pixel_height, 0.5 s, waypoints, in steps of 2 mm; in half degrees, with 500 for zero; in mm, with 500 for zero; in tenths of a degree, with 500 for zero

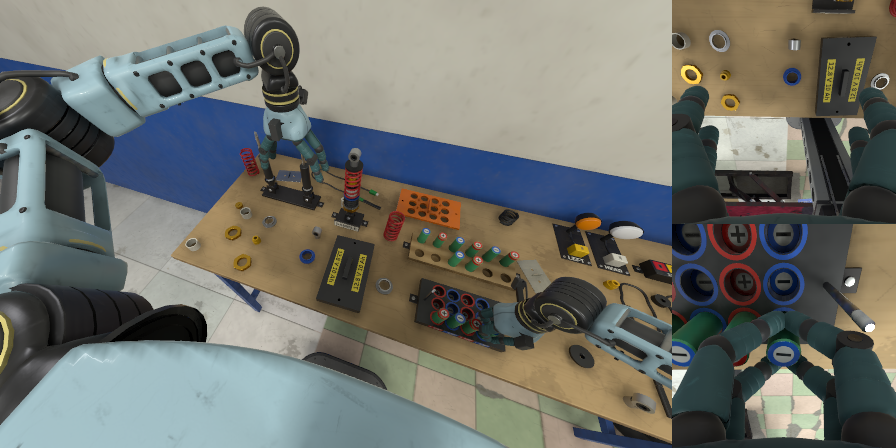R 374 590 105, 0 100 0, 94 0 -33, 0, tips 19 -5 130, 19 7 131, -19 6 130, -19 -6 130. L -93 330 398, 0 100 0, 95 0 -32, 112, tips 19 66 131, 19 -66 131, -19 -66 131, -19 66 131. Base. Camera 1447, 0 81 58, 100 0 0

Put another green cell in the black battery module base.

R498327444500501500514t500490500i500509501m500509501r500491501 L294164558 B500500500
